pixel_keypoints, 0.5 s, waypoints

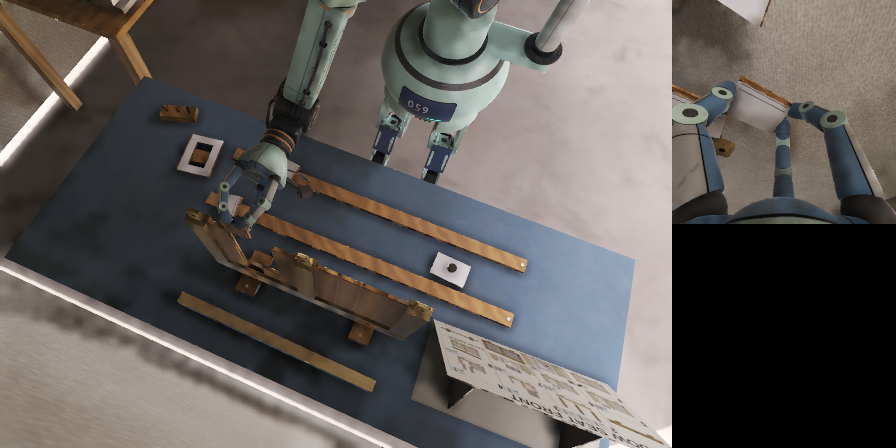R -173 -7 719, -39 86 -34, 1 -36 -93, 45, tips 0 -65 148, 12 6 146, -12 5 147. Base. Camera 1026, 3 -38 -92

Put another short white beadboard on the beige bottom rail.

R441468689418545685414534715t500516501i499490497m500491498 B500500500
